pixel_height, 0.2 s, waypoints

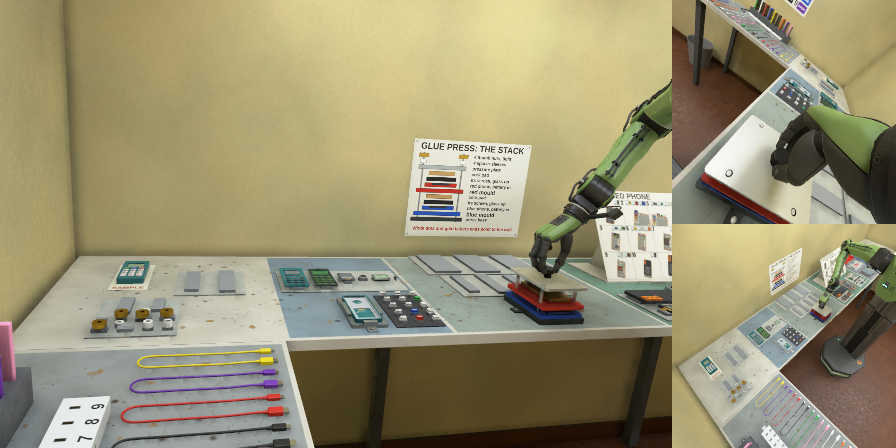R 565 362 1214, -1 100 0, -97 -1 -24, 23, tips 15 27 124, 24 66 125, 6 66 125, -10 43 55. Base. Camera 478, 2 23 97, 100 -7 0

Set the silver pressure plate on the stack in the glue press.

R548268114500500500485t501511497i499493499m500497499r500500500 B500500500
